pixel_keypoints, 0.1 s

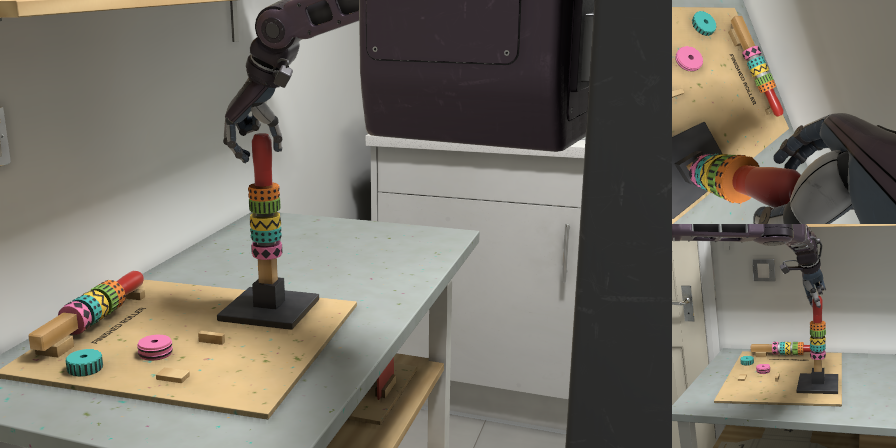R -118 -116 1295, 30 80 52, -95 23 19, 40, tips 12 13 104, 20 65 105, 5 66 105, -8 34 56, -18 33 50. Base. Camera 541, -2 -96 -29

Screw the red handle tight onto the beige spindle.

R412293483444378511406399489t500499500i500500500m500500500l500500500 B500500500
